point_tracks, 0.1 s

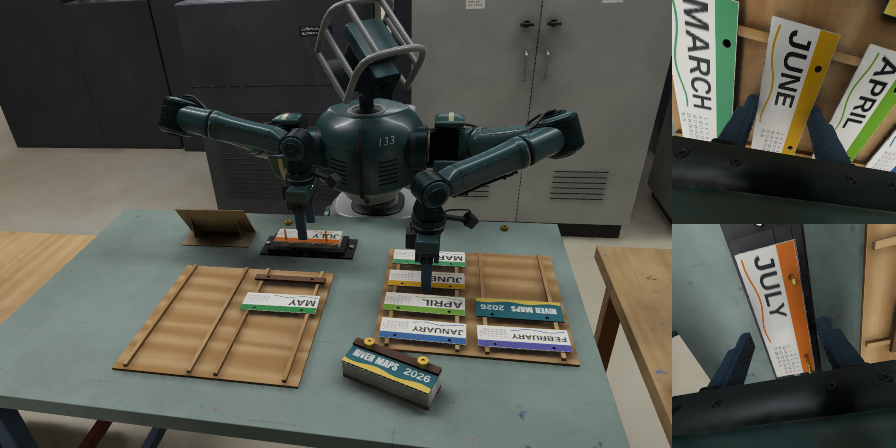R -71 5 1243, 8 86 50, -19 50 -84, 70. L 194 112 1103, 6 86 51, -19 51 -84, 55. Base. Camera 696, -7 -86 -51
0: (300.2, 180.1, 1.183)
1: (309.9, 216.0, 1.281)
2: (301.1, 235.0, 1.205)
10: (427.5, 227.3, 1.042)
11: (425.0, 286.0, 1.072)
12: (426.4, 265.1, 1.135)
base: (0.000, 0.000, 0.000)

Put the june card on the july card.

0: (293.8, 171.5, 1.159)
1: (304.2, 208.8, 1.257)
2: (294.8, 227.6, 1.181)
10: (427.5, 227.7, 1.042)
11: (425.0, 285.5, 1.075)
12: (426.3, 266.2, 1.133)
